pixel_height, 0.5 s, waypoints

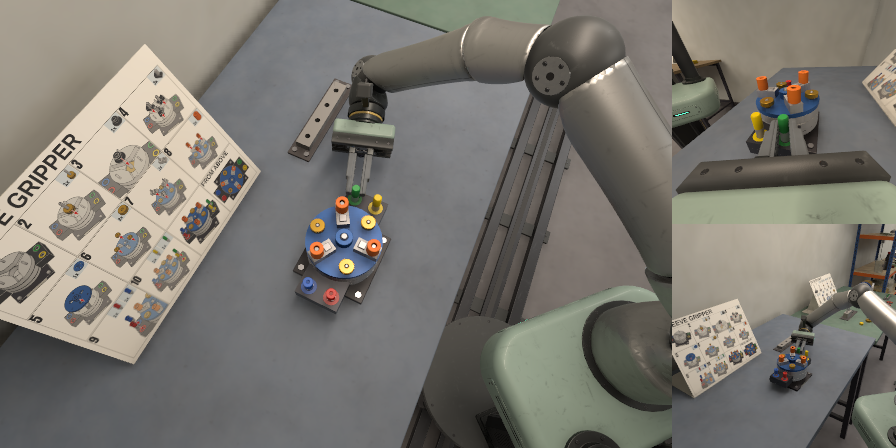R 40 601 327, -14 21 -97, -99 0 14, 14. Base. Camera 686, 1 92 39, 100 -1 0

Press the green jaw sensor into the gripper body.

R354191075504500499487 B500500500
